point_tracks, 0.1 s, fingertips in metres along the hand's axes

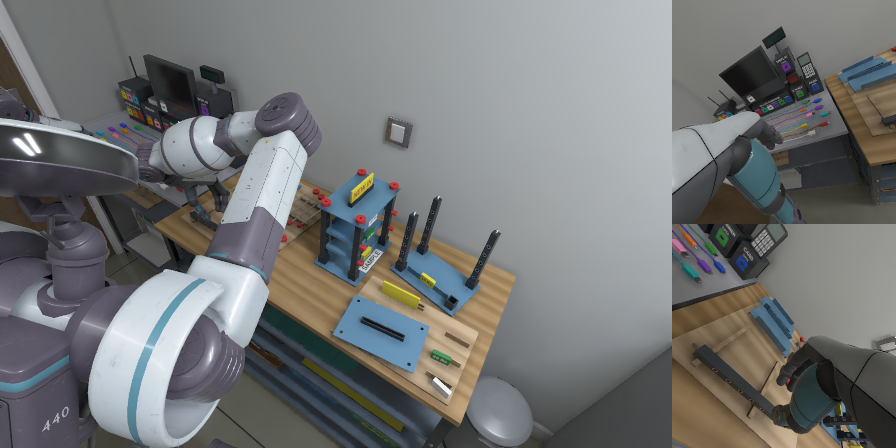R -397 -41 1152, 24 84 49, 57 -53 63, 32, tips 21 32 153, 34 84 155, 9 85 155. L -808 -200 1120, -6 74 67, -26 63 -73, 119, tips 21 14 152, 30 -130 154, 6 -130 154. Base. Camera 890, 5 -74 -67
0: (196.7, 176.7, 1.093)
1: (206.0, 214.3, 1.135)
2: (218.7, 206.2, 1.168)
3 thumb: (0.021, 0.032, 0.153)
4 index: (0.034, 0.084, 0.155)
5 middle: (0.009, 0.085, 0.155)
10: (60.8, 123.9, 1.040)
11: (60.1, 171.0, 1.070)
12: (94.8, 148.7, 1.171)
13 thumb: (0.021, 0.014, 0.152)
14 index: (0.030, -0.130, 0.154)
15 middle: (0.006, -0.130, 0.154)
base: (0.000, 0.000, 0.000)

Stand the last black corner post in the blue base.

0: (198.3, 184.0, 1.131)
1: (207.2, 220.1, 1.174)
2: (219.5, 212.0, 1.208)
10: (60.7, 124.0, 1.041)
11: (60.0, 171.1, 1.070)
12: (94.8, 148.8, 1.171)
